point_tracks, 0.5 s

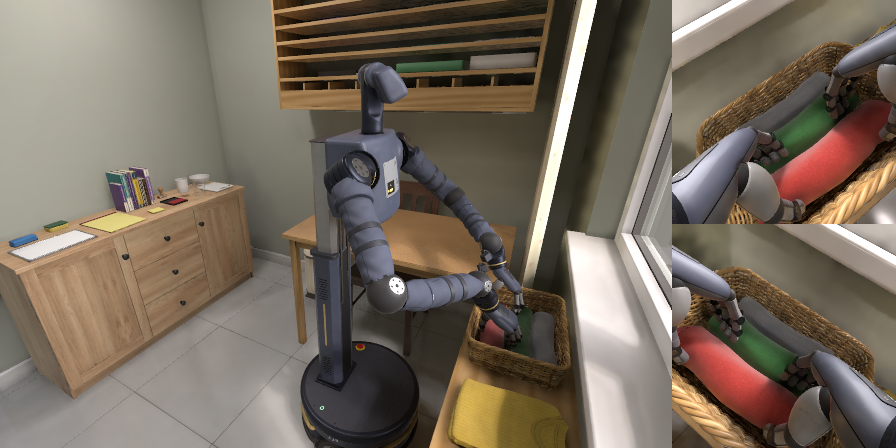R 490 333 1042, -2 78 62, 94 23 -26, 61, tips 15 9 124, 21 85 125, 4 85 125, -13 85 122, -27 87 109. L 557 284 1153, -22 93 29, -77 -35 53, 61, tips 15 -8 125, 21 -85 126, 4 -85 126, -13 -86 122, -28 -87 109. Base. Camera 788, -3 -92 -39
0: (507.5, 306.8, 0.968)
1: (480.6, 327.4, 1.053)
2: (508.5, 335.6, 1.032)
3: (0.015, 0.009, 0.124)
4: (0.021, 0.085, 0.125)
5: (0.004, 0.085, 0.125)
6: (-0.013, 0.085, 0.122)
7: (-0.027, 0.087, 0.109)
10: (512.2, 275.3, 1.118)
11: (487.0, 301.0, 1.174)
12: (511.5, 312.5, 1.131)
13: (0.015, -0.008, 0.125)
14: (0.021, -0.085, 0.126)
15: (0.004, -0.085, 0.126)
16: (-0.013, -0.086, 0.122)
17: (-0.028, -0.087, 0.109)
base: (0.000, 0.000, 0.000)

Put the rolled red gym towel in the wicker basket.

0: (509.7, 293.9, 0.951)
1: (483.4, 316.9, 1.035)
2: (512.3, 324.2, 1.013)
3: (0.015, 0.008, 0.124)
6: (-0.013, 0.086, 0.122)
10: (514.1, 263.7, 1.102)
11: (489.5, 291.1, 1.157)
12: (514.9, 301.8, 1.112)
13: (0.015, -0.009, 0.125)
14: (0.021, -0.084, 0.126)
15: (0.004, -0.084, 0.125)
